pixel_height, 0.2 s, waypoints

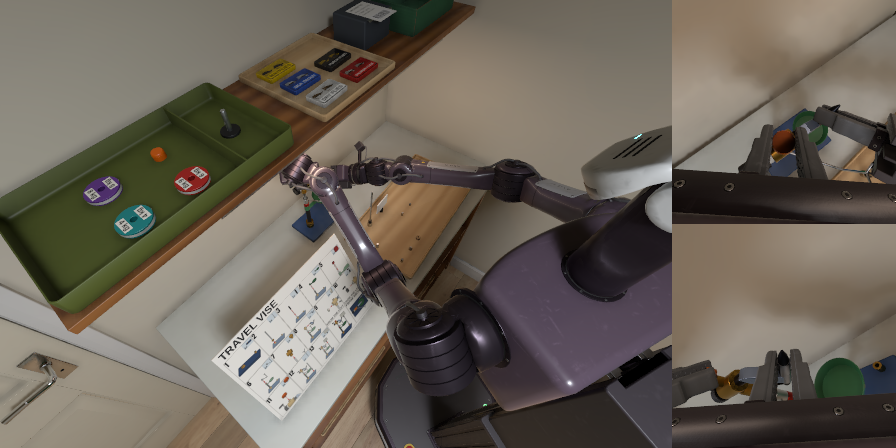R -88 771 750, -88 35 31, 47 71 53, 12. L -140 718 695, -10 79 61, 99 1 15, 22. Base. Camera 988, -4 81 58, 100 5 0

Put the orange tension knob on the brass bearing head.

R319175217500500500488 L301177270499525499478 B500500500
